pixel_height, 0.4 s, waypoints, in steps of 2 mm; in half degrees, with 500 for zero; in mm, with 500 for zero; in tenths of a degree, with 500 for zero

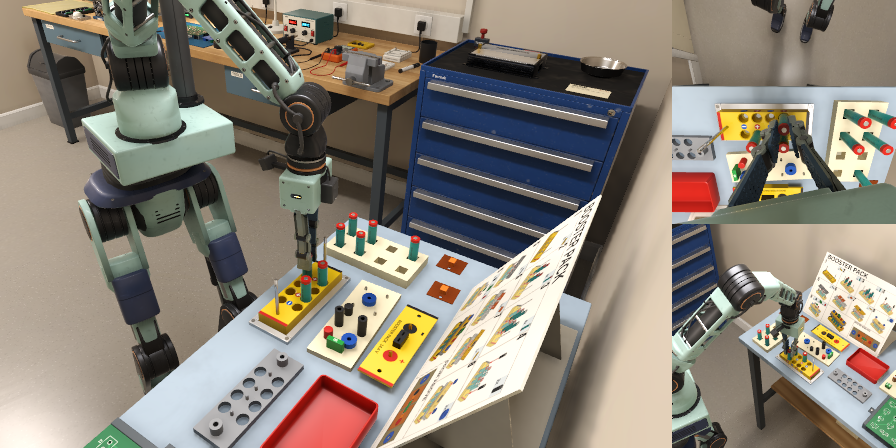R -38 563 727, 0 100 0, 30 0 95, 17. Base. Camera 1488, 1 56 83, 100 -3 0

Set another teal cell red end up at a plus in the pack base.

R306256460500502500492 B500500500
